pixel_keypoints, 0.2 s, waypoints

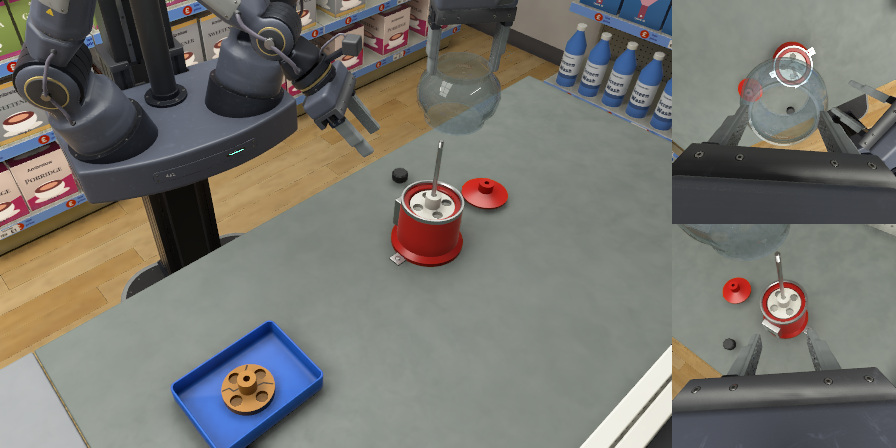R 53 -144 970, 64 64 44, -21 68 -70, 56. L 190 -240 878, 0 71 70, -99 8 -8, 84. Base. Camera 1590, 0 -72 -70

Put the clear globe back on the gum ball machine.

R459257482514313498500371468 L627172497581292497646286497 B500500500
